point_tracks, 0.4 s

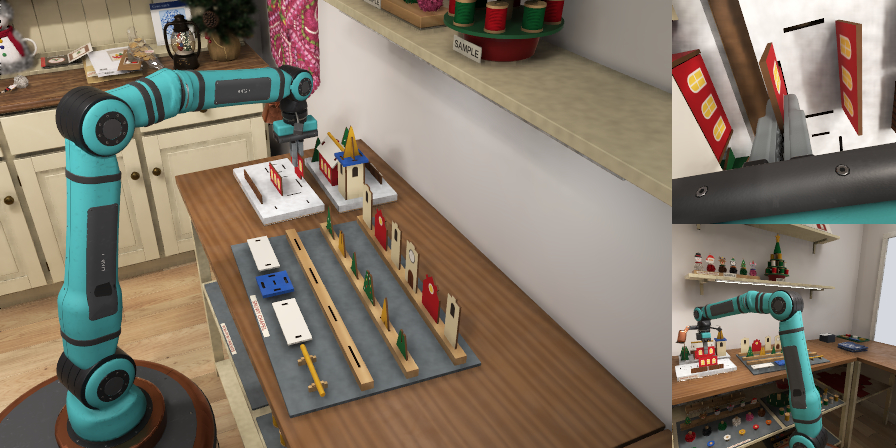R -107 -173 1747, 2 85 53, -92 22 -32, 3. Base. Camera 893, -2 -84 -54
0: (294.0, 119.7, 1.683)
1: (300.3, 159.4, 1.750)
2: (292.5, 161.0, 1.743)
base: (0.000, 0.000, 0.000)

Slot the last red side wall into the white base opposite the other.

0: (294.1, 122.2, 1.688)
1: (299.8, 161.7, 1.756)
2: (293.0, 163.1, 1.749)
